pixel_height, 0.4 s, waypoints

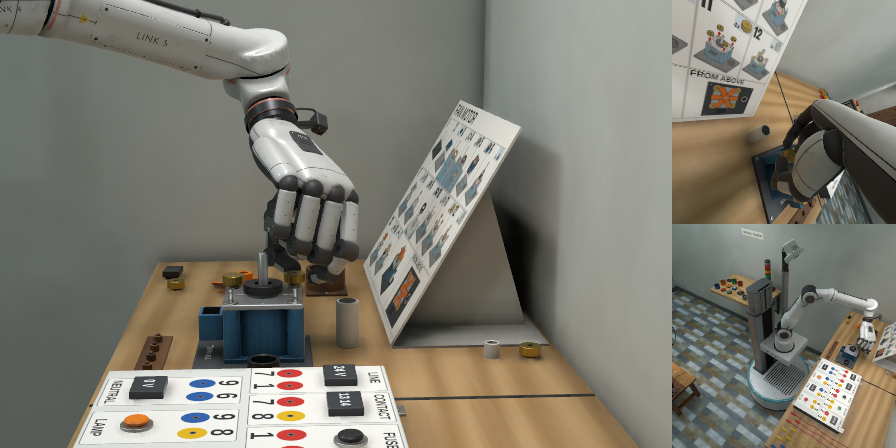R -44 310 1239, -18 97 -18, 68 0 -73, 8, tips 24 45 155, 25 88 157, 9 61 105, -14 57 93, -30 56 84. Base. Camera 390, 0 19 98, 100 0 0

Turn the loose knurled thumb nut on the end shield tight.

R275288080t500500500i500500500m500500499r500500500l500500501 B500500500
